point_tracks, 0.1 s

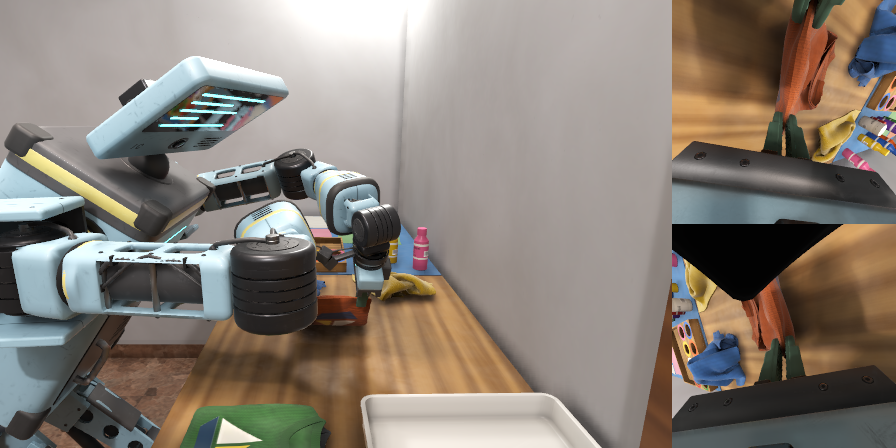R -64 159 946, 28 72 64, 4 65 -76, 7. L 54 159 958, -9 75 66, -5 -66 75, 7. Base. Camera 455, 2 -98 -22
0: (284.9, 260.6, 0.870)
1: (304.7, 293.7, 0.956)
2: (304.5, 303.7, 0.936)
10: (368.0, 258.4, 0.879)
11: (359.6, 292.8, 0.968)
12: (360.7, 302.6, 0.948)
base: (0.000, 0.000, 0.000)

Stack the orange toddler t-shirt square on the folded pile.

0: (286.2, 247.7, 0.865)
1: (304.9, 284.7, 0.948)
2: (305.1, 293.5, 0.928)
10: (369.8, 244.5, 0.880)
11: (360.6, 284.1, 0.961)
12: (361.7, 291.0, 0.945)
